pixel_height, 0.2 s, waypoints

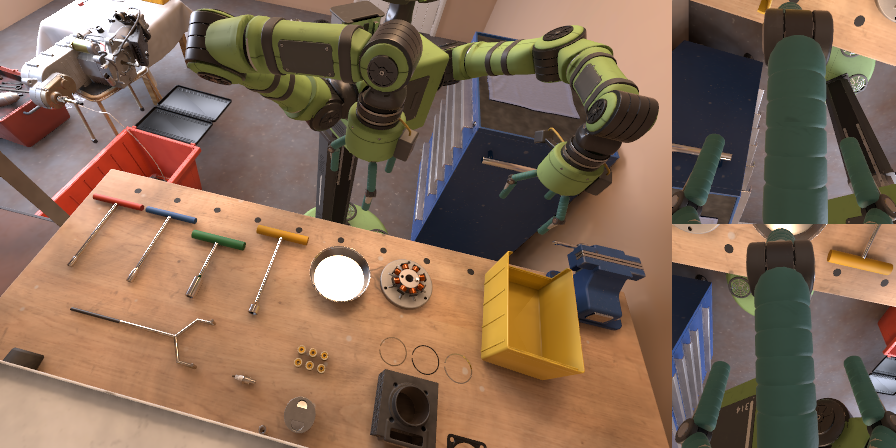R 83 434 380, 0 100 0, -85 0 -53, 102. L 442 500 391, 0 100 0, -85 0 -53, 102. Camera 760, 7 83 55, 100 -8 0

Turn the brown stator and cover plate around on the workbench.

hold
